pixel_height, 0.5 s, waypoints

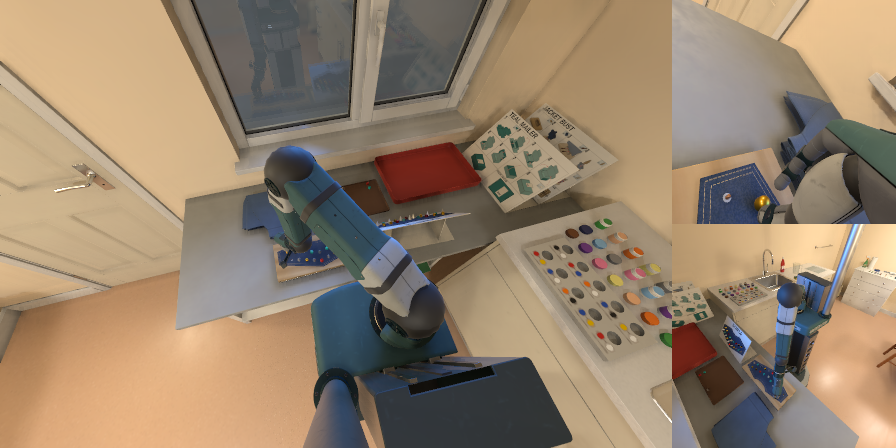R -210 873 388, 0 100 0, -74 0 67, 9, tips 15 29 125, 15 64 125, 6 43 73. Base. Camera 933, 0 86 51, 100 0 0

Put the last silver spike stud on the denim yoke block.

R308218081499537500499t500500500i501500500m500500501 B500500500
